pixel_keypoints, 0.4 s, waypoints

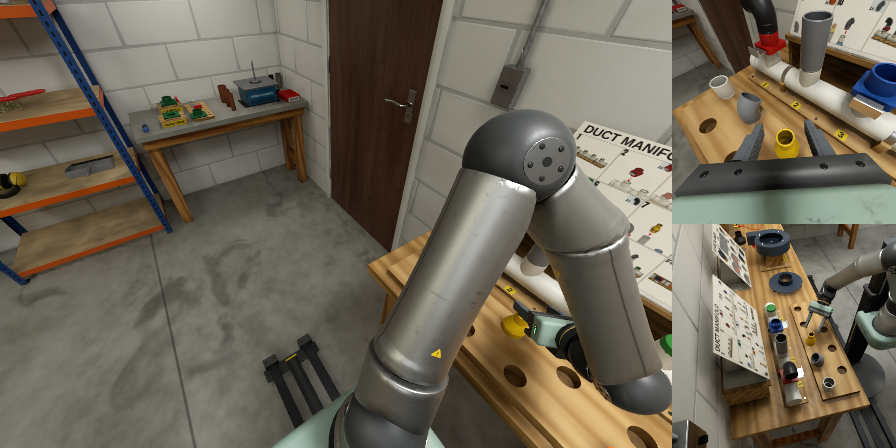R 434 186 589, 15 -13 98, 98 12 -14, 58. Base. Camera 646, 0 -73 -68

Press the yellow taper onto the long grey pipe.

R730680519675630515713640514 B500500500
